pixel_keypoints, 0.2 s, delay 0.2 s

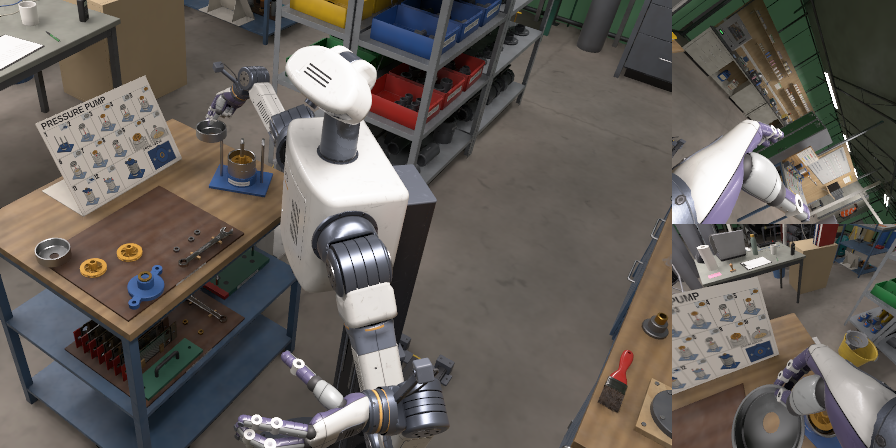R -388 -315 2014, -55 81 22, -30 -43 85, 0, tips 14 41 124, 21 52 125, 4 54 124, -10 42 56, -22 42 51. L -90 222 871, -88 -45 15, 41 -57 71, 96, tips 15 12 123, 21 -106 124, 4 -106 125, -13 -107 122, -28 -104 102. Base. Camera 1324, 11 -77 -63

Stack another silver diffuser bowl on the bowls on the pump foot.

R416289532399340530397337530t506529485i499487494m501486492r500500500l501500500 L511814500 B500500500
